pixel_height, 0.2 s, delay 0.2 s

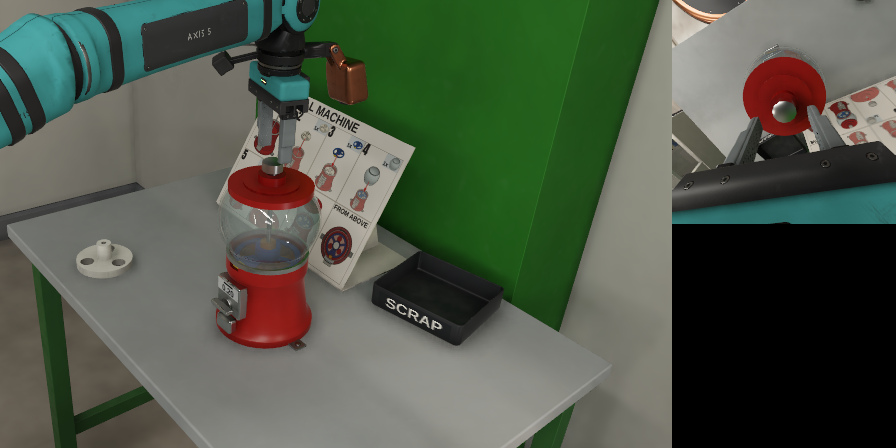R -53 447 1041, 0 100 0, -50 0 86, 60. Camera 776, 5 48 87, 100 -9 0

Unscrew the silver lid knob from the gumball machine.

R273147327500501500500
